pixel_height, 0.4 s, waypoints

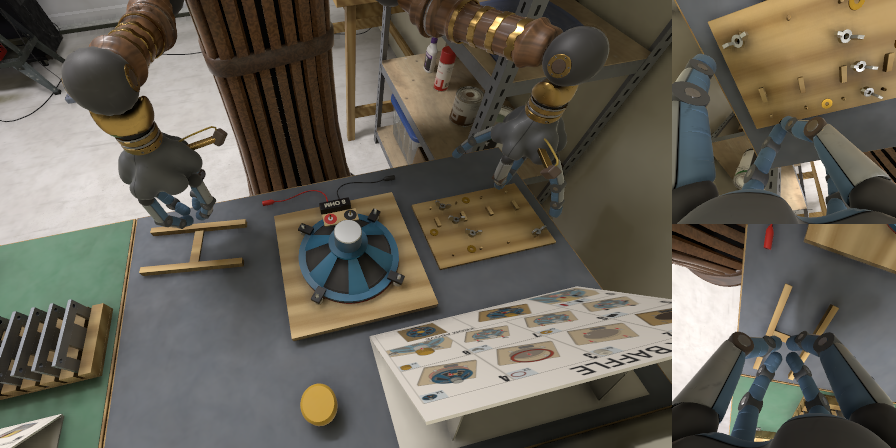R -313 518 387, 0 100 0, -30 0 -95, 17, tips 0 -18 179, 18 0 179, 0 18 178, -18 0 179. L 351 568 489, 0 100 0, -73 0 -68, 0, tips 0 8 179, 121 0 174, 0 -8 180, -121 0 175. Base. Camera 621, -3 83 56, 100 4 0

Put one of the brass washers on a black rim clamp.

R191210103t500500500i500500500m500500500r500500500 L520141171499501500500t500493496i500500500m500510495r499500500 B500500500
